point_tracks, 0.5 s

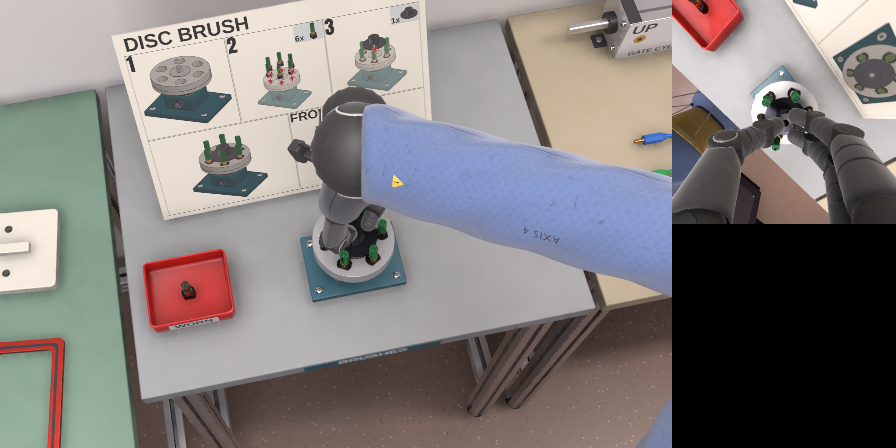R 22 1 1174, 1 41 91, 52 -78 35, 4, tips 0 -11 177, 15 15 179, -15 16 178. Base. Camera 2098, -1 -40 -92
0: (352.7, 182.9, 1.064)
1: (347.0, 230.5, 1.170)
2: (356.3, 216.4, 1.178)
3: (0.000, -0.011, 0.177)
4: (0.015, 0.015, 0.179)
5: (-0.015, 0.016, 0.178)
base: (0.000, 0.000, 0.000)

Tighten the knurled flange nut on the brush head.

0: (352.8, 183.2, 1.068)
1: (344.8, 224.9, 1.177)
2: (359.4, 221.9, 1.179)
3: (0.000, 0.016, 0.161)
4: (0.015, -0.010, 0.168)
5: (-0.015, -0.009, 0.167)
